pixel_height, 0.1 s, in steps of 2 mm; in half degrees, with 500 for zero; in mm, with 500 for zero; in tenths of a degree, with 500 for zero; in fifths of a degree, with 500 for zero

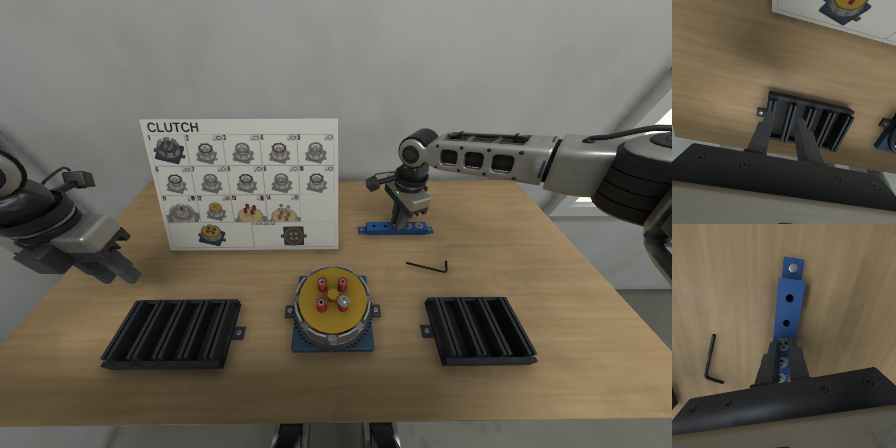R 162 427 404, 0 100 0, -35 0 94, 13. L -360 329 191, 0 100 0, 100 0 0, 30. Base. Head 0 47. Camera 1311, 0 73 68, 100 0 0

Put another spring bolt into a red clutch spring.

R397221442500500500487 L118274491 B500500500
